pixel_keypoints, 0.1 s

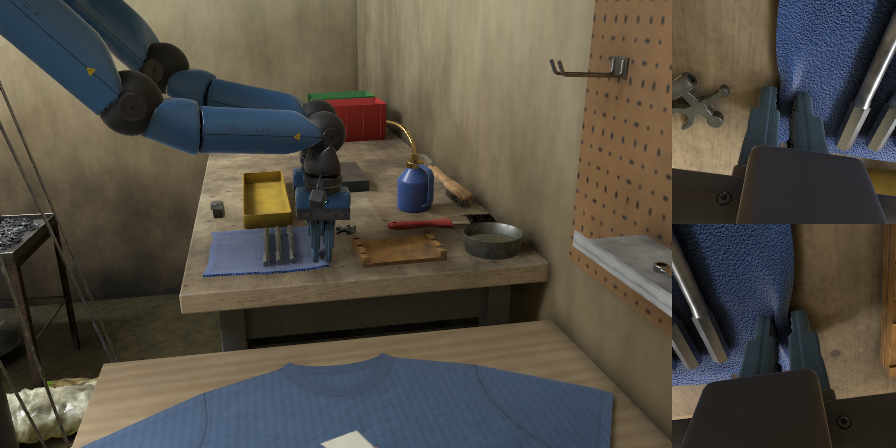R -26 55 1154, -3 95 33, 99 -1 11, 13. L -40 9 1285, -2 94 33, -99 1 -10, 13. Base. Camera 450, -3 -94 -33

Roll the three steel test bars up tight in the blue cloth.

R485452500476545500490545500 L478422501472507501484507501 B500500500
